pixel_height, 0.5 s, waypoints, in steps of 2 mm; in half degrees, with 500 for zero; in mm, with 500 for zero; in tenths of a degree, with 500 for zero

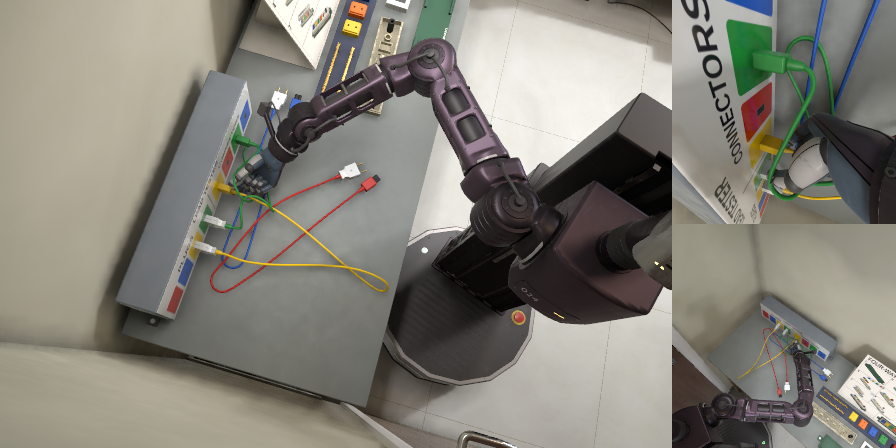R -144 1023 369, -79 1 -62, 1 100 0, 17, tips 13 21 104, 11 65 106, 6 37 62, -8 34 56, -18 33 50. Base. Camera 1915, 6 96 27, 100 -6 0

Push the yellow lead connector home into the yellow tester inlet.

R225181452500501502487t498496500i503486499m500500500r500500499l500500500
